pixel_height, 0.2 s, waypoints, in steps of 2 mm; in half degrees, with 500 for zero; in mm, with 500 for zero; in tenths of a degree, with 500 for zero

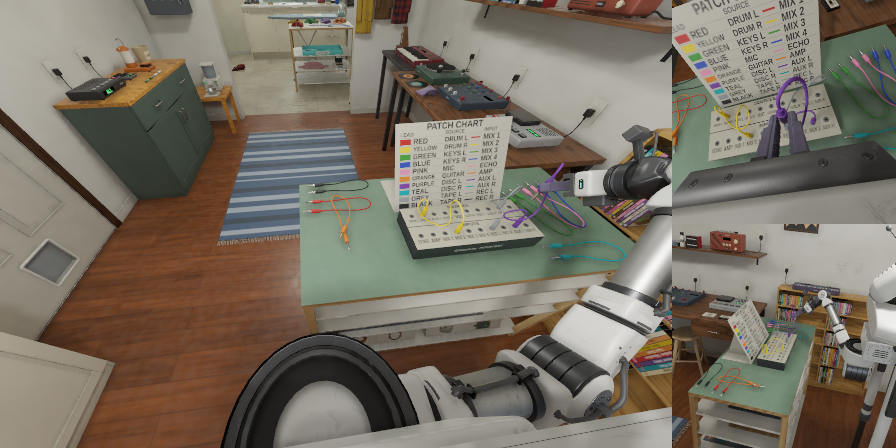R 516 344 424, -8 69 72, 99 1 10, 13. Base. Camera 1356, 0 75 66, 100 0 0

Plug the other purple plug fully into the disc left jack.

R526175500502498500488 B500500500
